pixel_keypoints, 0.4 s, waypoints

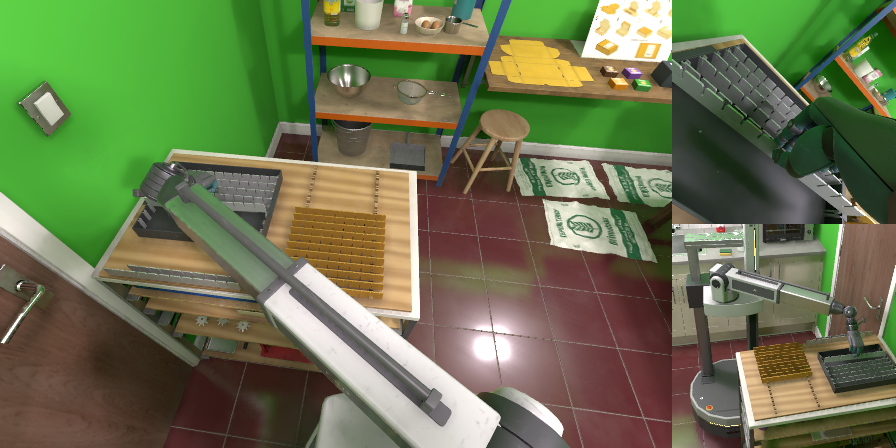R -375 -64 922, 3 58 82, 4 -82 57, 0, tips 15 42 122, 24 55 121, 6 54 123, -8 28 64, -17 31 56. Base. Head 10 53. Camera 1669, 0 -60 -80

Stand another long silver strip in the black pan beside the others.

R354423507368472507370464506t502516493i498494498m499491495r500500499l501500501 B500500500
